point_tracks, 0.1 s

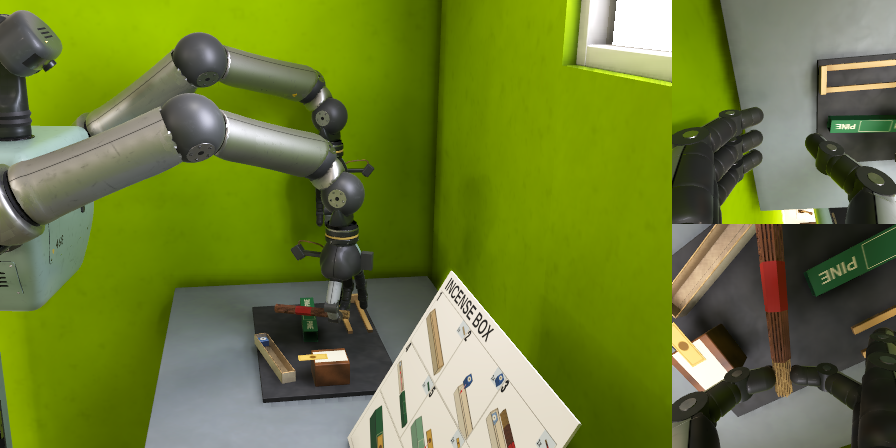R 7 171 1401, -2 96 28, 29 -27 92, 10, tips 0 -16 128, 23 85 143, 0 12 129, -23 83 143. L -14 -4 1685, 0 96 28, -1 28 -96, 39, tips 0 29 145, 23 -28 147, 0 -28 147, -23 -28 147. Base. Camera 637, 0 -96 -28
0: (340.4, 254.5, 1.367)
1: (336.7, 319.8, 1.387)
2: (341.4, 313.5, 1.414)
3: (0.000, -0.016, 0.128)
4: (0.023, 0.085, 0.143)
5: (0.000, 0.012, 0.129)
6: (-0.023, 0.083, 0.143)
10: (328.7, 167.7, 1.651)
11: (328.5, 224.9, 1.656)
12: (329.0, 217.5, 1.713)
13: (0.000, 0.029, 0.145)
14: (0.023, -0.028, 0.147)
15: (0.000, -0.028, 0.147)
16: (-0.023, -0.028, 0.147)
base: (0.000, 0.000, 0.000)

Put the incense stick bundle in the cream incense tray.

0: (335.6, 252.2, 1.366)
1: (333.4, 316.4, 1.391)
2: (334.9, 312.1, 1.410)
3: (0.000, -0.008, 0.124)
4: (0.023, 0.089, 0.140)
5: (0.000, 0.001, 0.124)
6: (-0.023, 0.082, 0.144)
10: (328.5, 167.7, 1.651)
11: (328.4, 224.9, 1.656)
12: (328.9, 217.5, 1.713)
